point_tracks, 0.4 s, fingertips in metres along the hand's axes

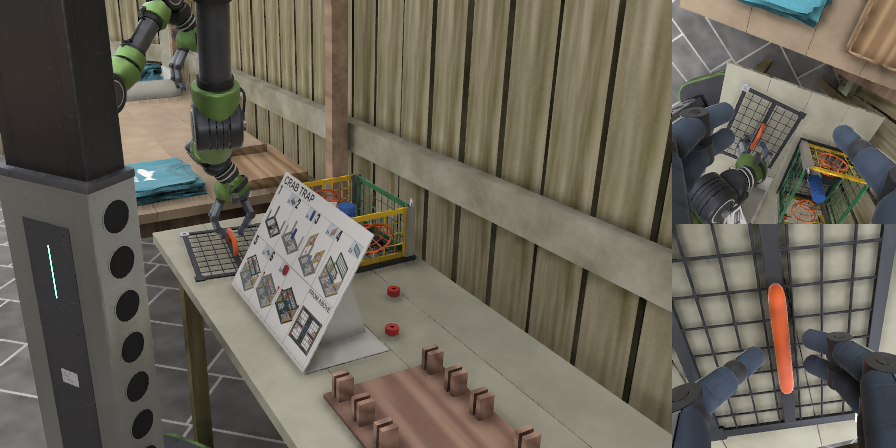R -274 16 1913, -7 93 36, -95 5 -31, 30, tips 0 -24 145, 12 23 147, -12 23 147. L -385 -393 2003, 1 92 38, 76 -25 60, 79, tips 0 49 146, 12 -48 147, -12 -48 147. Base. Camera 1582, 0 -92 -38
0: (231.2, 185.7, 1.870)
1: (240.0, 228.7, 1.921)
2: (220.9, 229.8, 1.905)
3 thumb: (0.000, -0.024, 0.145)
4 index: (0.012, 0.023, 0.147)
5 middle: (-0.012, 0.023, 0.147)
10: (191.2, 34.9, 1.958)
11: (210.3, 77.2, 2.033)
12: (178.7, 82.2, 1.974)
13 thumb: (0.000, 0.049, 0.146)
14 index: (0.012, -0.048, 0.147)
15 middle: (-0.012, -0.048, 0.147)
base: (0.000, 0.000, 0.000)

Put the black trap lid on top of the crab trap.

0: (231.9, 195.9, 1.879)
1: (238.3, 238.5, 1.928)
2: (224.6, 239.5, 1.917)
3 thumb: (0.000, -0.018, 0.145)
4 index: (0.012, 0.013, 0.147)
5 middle: (-0.012, 0.016, 0.147)
10: (191.2, 34.9, 1.958)
11: (210.3, 77.3, 2.034)
12: (178.6, 82.1, 1.974)
